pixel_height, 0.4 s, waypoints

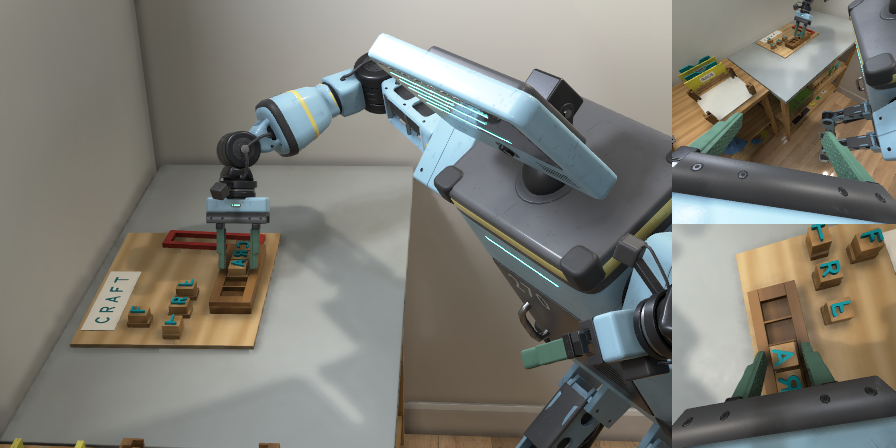R -216 939 1623, -4 90 -44, -100 0 8, 48. L 239 662 923, -52 62 58, 84 24 49, 110. Base. Camera 993, -2 47 88, 100 4 0

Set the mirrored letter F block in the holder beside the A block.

R235254069500499500500 B500500500
